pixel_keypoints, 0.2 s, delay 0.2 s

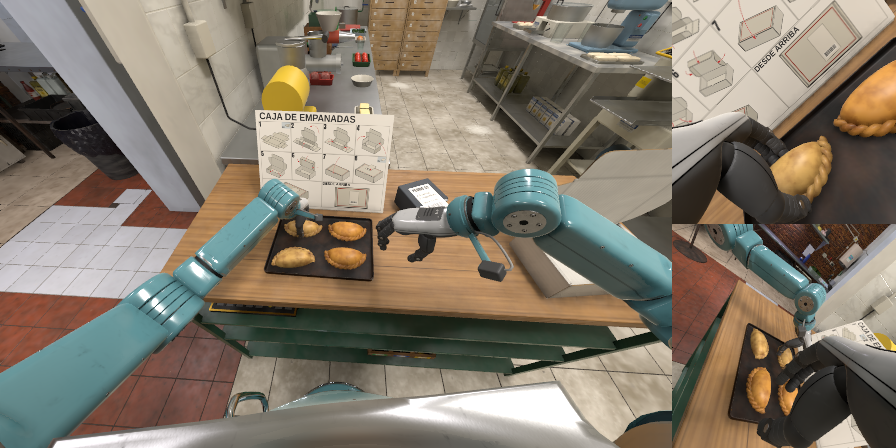R 129 54 462, -9 60 79, -86 -44 24, 45, tips 15 17 124, 21 76 126, 5 77 125. L -103 9 700, 0 70 71, -6 71 -70, 44, tips 15 -16 124, 21 -75 125, 4 -76 125. Base. Camera 558, 0 -65 -76

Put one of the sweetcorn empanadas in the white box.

R583482500575548501548528498t500500500i500500500m500499500 L462455495464510503467493488t500491499i500505499m500502499 B500500500
